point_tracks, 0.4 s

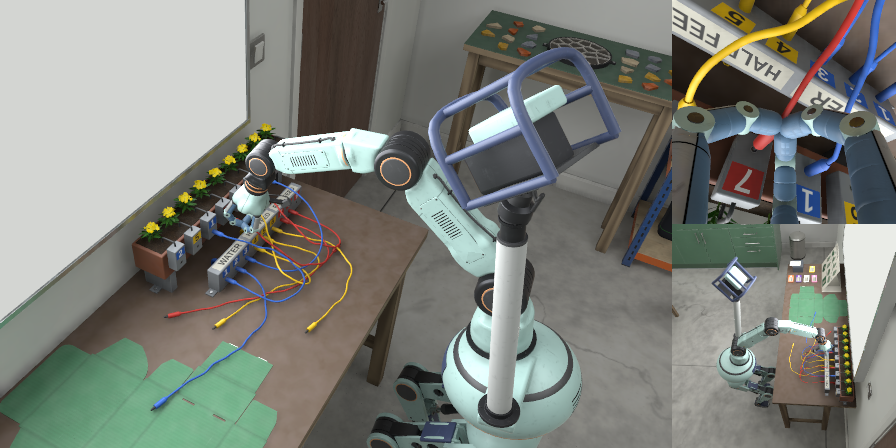R -249 4 1667, -32 64 70, -42 57 -71, 0, tips 0 -10 132, 3 3 133, -6 5 132. Base. Camera 1228, 8 -75 -65
0: (252.0, 194.6, 1.583)
1: (243.8, 222.6, 1.675)
2: (239.9, 226.8, 1.660)
3: (0.000, -0.010, 0.132)
4: (0.003, 0.003, 0.133)
5: (-0.006, 0.005, 0.132)
base: (0.000, 0.000, 0.000)

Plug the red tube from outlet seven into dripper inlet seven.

0: (250.9, 195.0, 1.585)
1: (243.9, 218.4, 1.687)
2: (234.1, 229.1, 1.652)
3: (0.000, 0.014, 0.109)
4: (-0.027, -0.016, 0.092)
5: (0.021, -0.012, 0.096)
